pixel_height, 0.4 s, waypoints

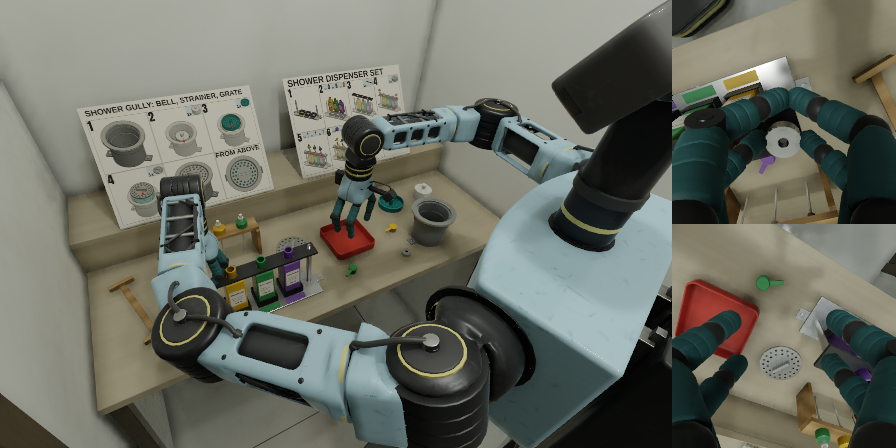R 74 565 647, 0 100 0, -53 0 -85, 57, tips 19 -37 131, 19 37 131, -19 37 131, -19 -37 131. L -244 629 496, 3 99 -13, -98 1 -18, 0, tips 19 9 129, 19 -3 128, -19 -20 130, -19 19 130. Base. Camera 778, 4 66 75, 100 -6 0

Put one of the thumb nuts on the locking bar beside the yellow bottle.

R352220214500500500501i500500500m500500500 L197281148500619501500t500497499i500505498m500512496r500488496 B500500500
